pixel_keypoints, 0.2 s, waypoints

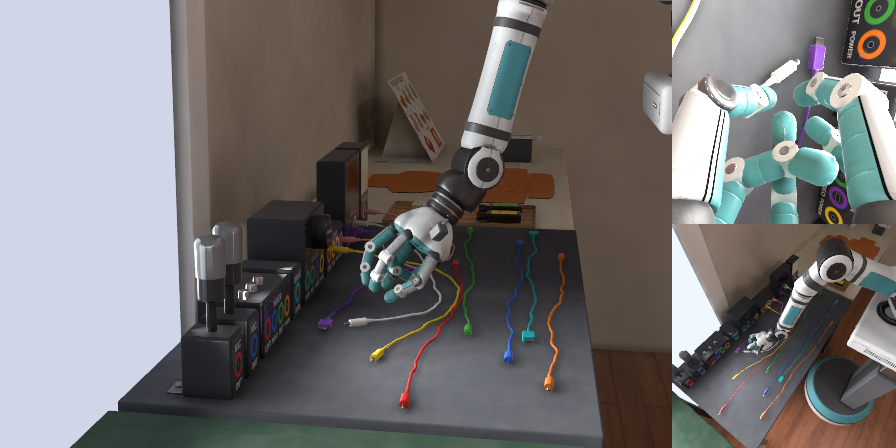R 76 104 1700, -62 78 -5, -54 -37 76, 23, tips 0 -23 146, 25 -8 147, 16 21 146, 5 -7 131, 20 7 93. Base. Camera 519, 0 -98 -21

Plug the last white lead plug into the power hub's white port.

R600504497558597498544578501t500500500i500500500m500500500r500500500l499499500 B500500500
